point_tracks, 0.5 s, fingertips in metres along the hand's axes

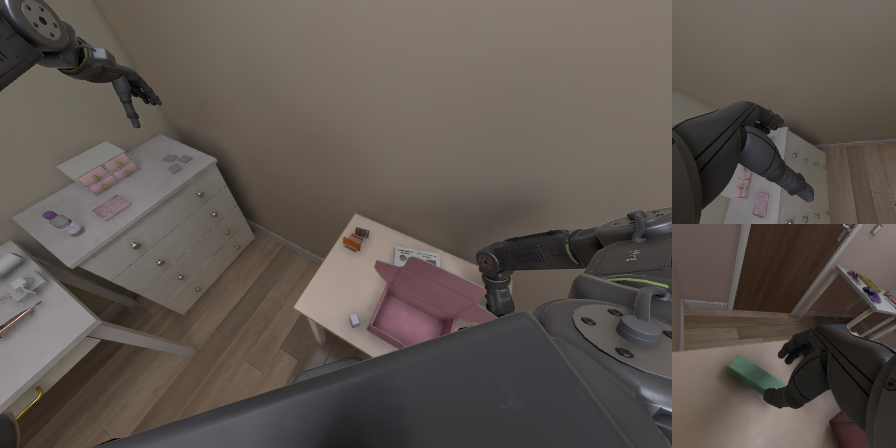R 490 254 697, 16 52 84, 24 81 -54, 43, tips 13 11 104, 20 67 105, 5 67 105, -8 34 56, -18 33 50. L -429 -255 507, 0 59 81, 4 81 -59, 81, tips 13 10 103, 18 -89 104, 3 -90 105, -11 -90 102, -24 -88 86. Base. Head -15 54. Camera 1560, 0 -59 -81
0: (512.1, 295.1, 0.596)
1: (486.4, 294.6, 0.714)
2: (499.0, 315.0, 0.680)
3 thumb: (0.013, 0.011, 0.104)
4 index: (0.020, 0.067, 0.105)
5 middle: (0.005, 0.067, 0.105)
6 ring: (-0.008, 0.034, 0.056)
7 little: (-0.018, 0.033, 0.050)
10: (100.1, 45.2, 0.409)
11: (134.5, 122.6, 0.477)
12: (154.8, 99.6, 0.536)
13 thumb: (0.013, 0.010, 0.103)
14 index: (0.018, -0.089, 0.104)
15 middle: (0.003, -0.090, 0.105)
16 ring: (-0.011, -0.090, 0.102)
17 little: (-0.024, -0.088, 0.086)
base: (0.000, 0.000, 0.000)
head: (-0.262, 0.942)

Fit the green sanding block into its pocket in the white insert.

0: (505.5, 299.4, 0.621)
1: (482.0, 298.2, 0.739)
2: (494.0, 318.2, 0.705)
6 ring: (-0.009, 0.034, 0.055)
